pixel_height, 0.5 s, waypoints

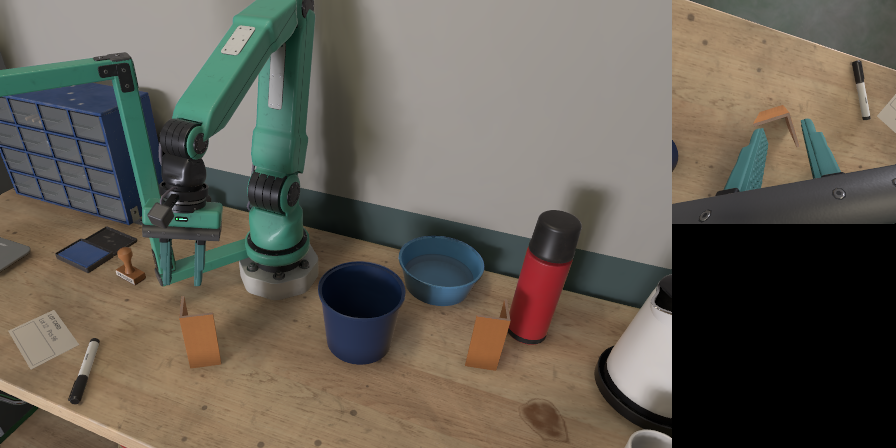R -236 507 607, -11 97 -23, -98 -13 -11, 36. Camera 712, 1 55 83, 100 -1 0

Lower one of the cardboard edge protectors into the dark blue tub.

R179293149527494488500
